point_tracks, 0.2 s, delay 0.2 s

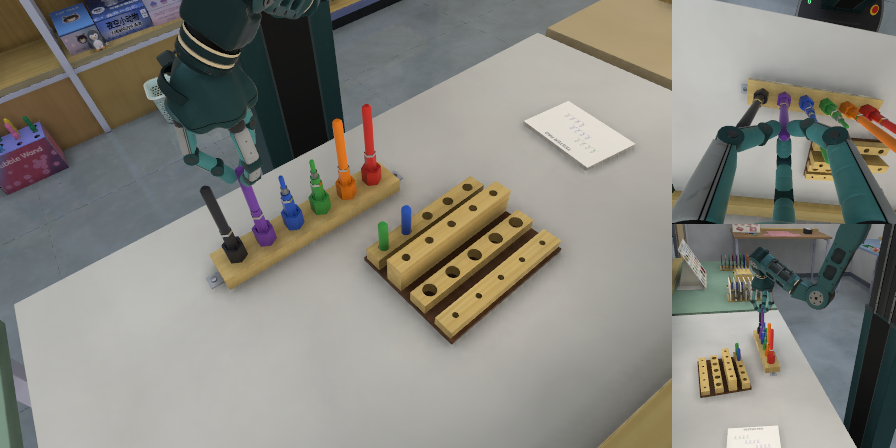R -123 -68 566, 12 64 76, 97 -24 5, 9, tips 0 -13 152, 11 7 151, -11 6 152. Camera 546, -11 -63 -77
0: (207.5, 88.7, 0.474)
1: (228.0, 172.5, 0.565)
2: (250.3, 167.3, 0.566)
3: (0.000, -0.013, 0.152)
4: (0.011, 0.007, 0.151)
5: (-0.011, 0.006, 0.152)

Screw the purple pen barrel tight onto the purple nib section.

0: (207.9, 88.6, 0.474)
1: (227.5, 169.6, 0.568)
2: (250.5, 170.2, 0.562)
3: (0.000, -0.015, 0.152)
4: (0.013, 0.007, 0.151)
5: (-0.012, 0.007, 0.152)
